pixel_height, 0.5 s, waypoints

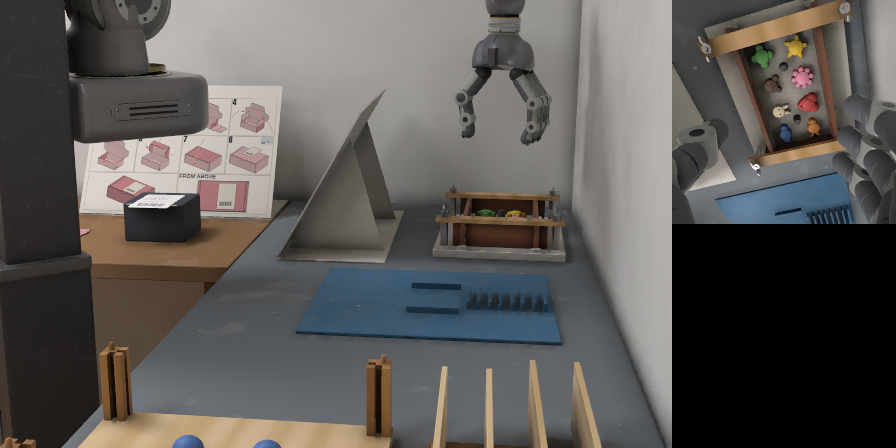R 305 243 1791, -1 100 0, 88 1 -48, 99, tips 0 -62 176, 30 60 178, 0 60 178, -30 60 178. Base. Camera 453, 0 23 97, 100 1 0

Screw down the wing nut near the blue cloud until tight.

R513113234501500499501t500500500i500500500m500500500r500500500 B500500500
